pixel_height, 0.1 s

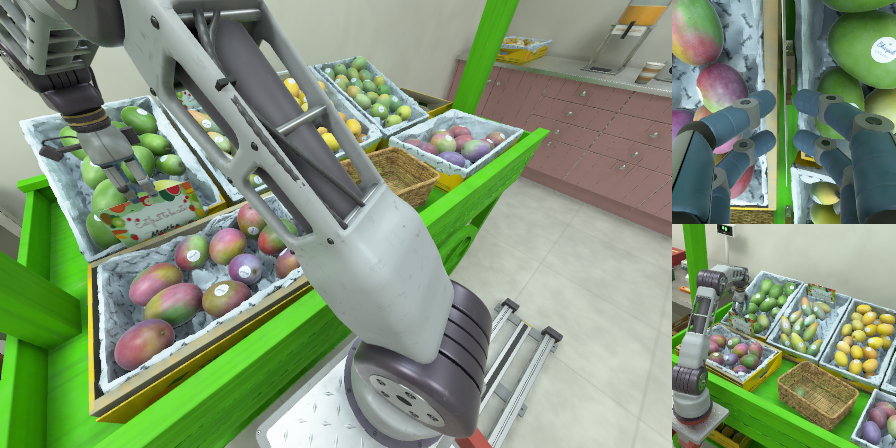R -447 332 436, 1 100 0, -64 1 77, 13, tips 18 -13 147, 18 15 147, -18 15 146, -18 -15 147. Base. Camera 572, 0 71 70, 100 0 0

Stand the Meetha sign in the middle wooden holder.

R147200211500500500491t500506500i500495500m500495500r500505500 B500500500
